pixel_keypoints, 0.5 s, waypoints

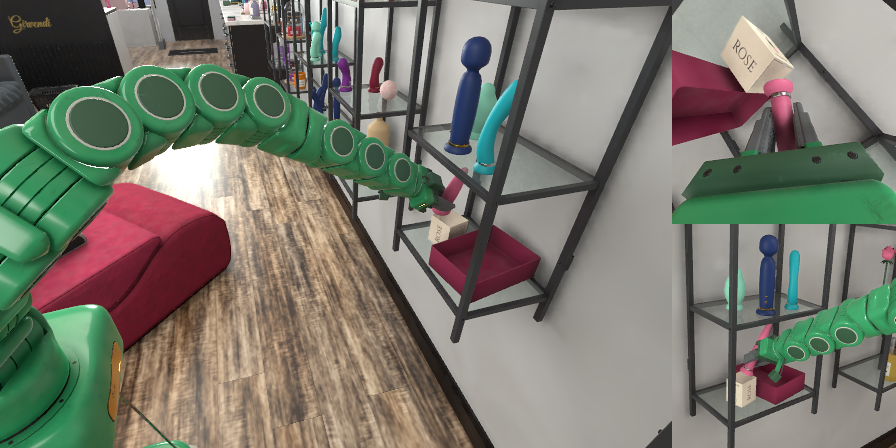R 273 -59 927, 77 24 60, -7 -89 46, 28. Camera 1416, 0 -82 -57

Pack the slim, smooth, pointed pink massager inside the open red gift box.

R567453472599488477605464451
